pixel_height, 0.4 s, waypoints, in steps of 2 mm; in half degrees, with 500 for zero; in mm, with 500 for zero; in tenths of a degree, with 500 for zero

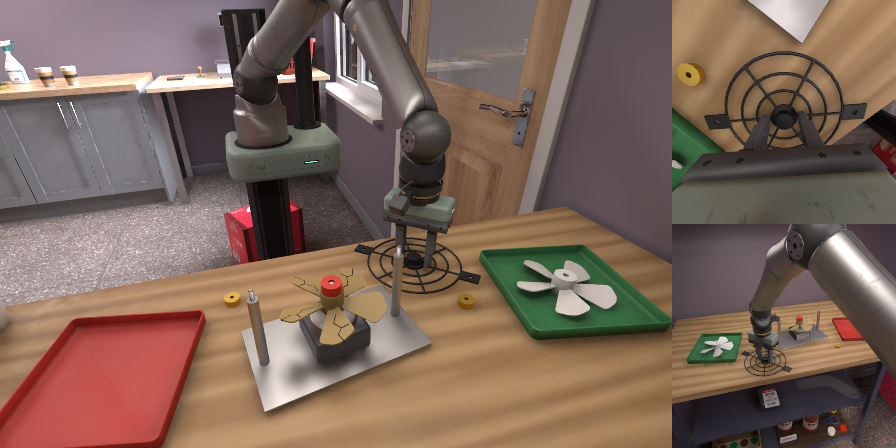R 133 390 547, 0 100 0, -88 0 47, 41. Base. Camera 1258, -2 50 86, 100 3 0

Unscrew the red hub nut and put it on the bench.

R414247443500504500500
